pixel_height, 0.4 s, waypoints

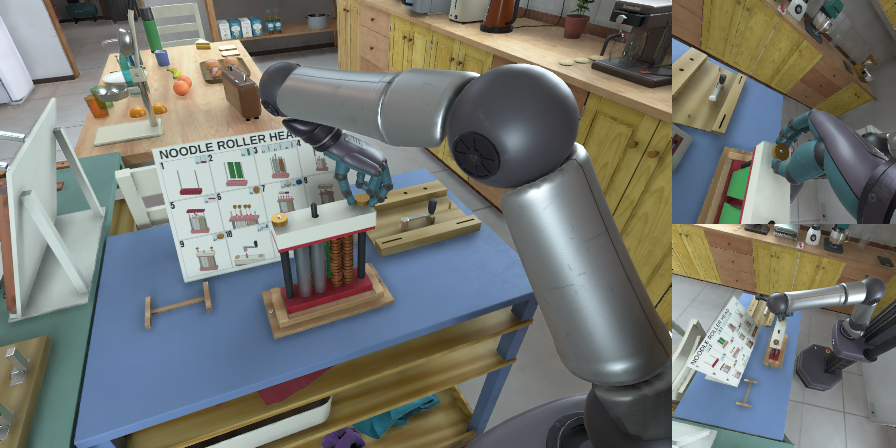R 36 403 596, 1 100 0, 100 -1 5, 21, tips 15 28 124, 24 63 125, 6 64 125, -10 43 56, -22 42 51. Base. Camera 645, -2 61 79, 100 3 0

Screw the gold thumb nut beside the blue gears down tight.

R362197242499434501516t500492500i500509500m500509500r500500502l500499502 B500500500
